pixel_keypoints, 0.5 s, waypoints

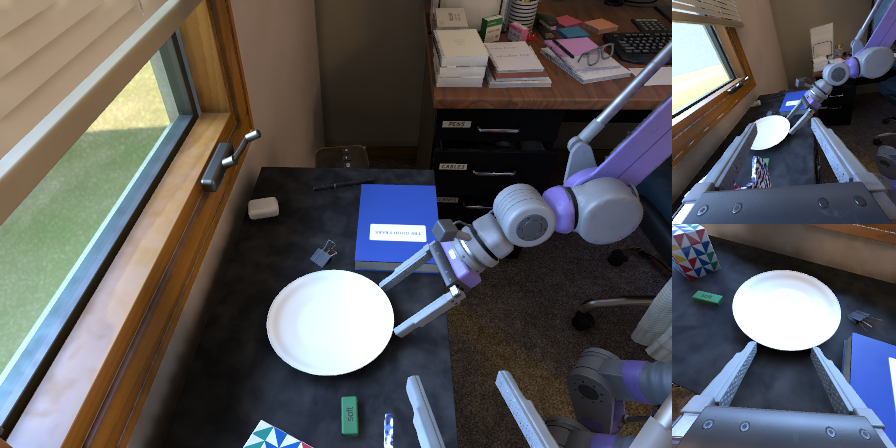R 94 130 749, -71 60 37, -18 -67 72, 80. L 120 157 450, -13 -48 87, 99 -1 14, 80. Camera 632, -5 -73 -68

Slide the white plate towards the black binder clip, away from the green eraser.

R570555514519656512506583511 L682896500
